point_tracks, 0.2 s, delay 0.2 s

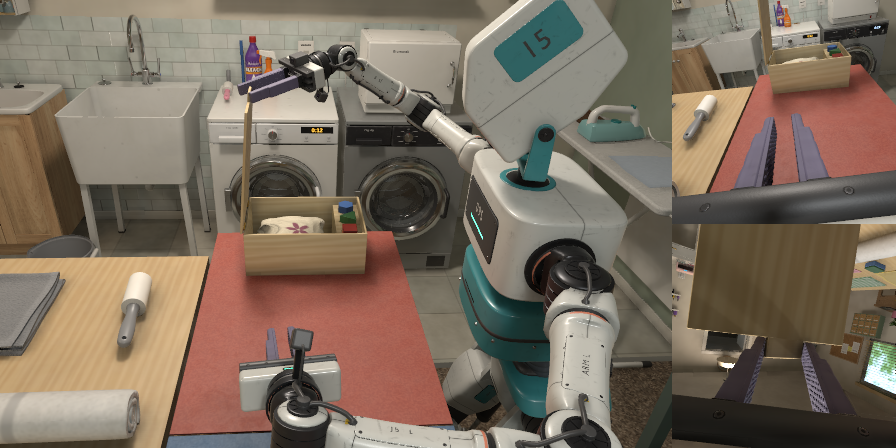R -196 -297 1179, -81 43 -40, 57 46 -67, 46. L -86 179 824, -18 -21 96, 98 -6 17, 20. Base. Camera 773, 3 -87 -50
0: (293.1, 74.7, 1.226)
1: (241.5, 87.3, 1.201)
2: (255.1, 95.9, 1.157)
10: (287.6, 373.1, 0.709)
11: (293.3, 335.1, 0.827)
12: (268.1, 337.5, 0.821)
base: (0.000, 0.000, 0.000)

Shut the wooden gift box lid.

0: (297.3, 79.0, 1.244)
1: (248.0, 88.5, 1.197)
2: (264.4, 97.6, 1.162)
10: (287.6, 373.4, 0.708)
11: (293.3, 335.4, 0.827)
12: (268.1, 337.8, 0.820)
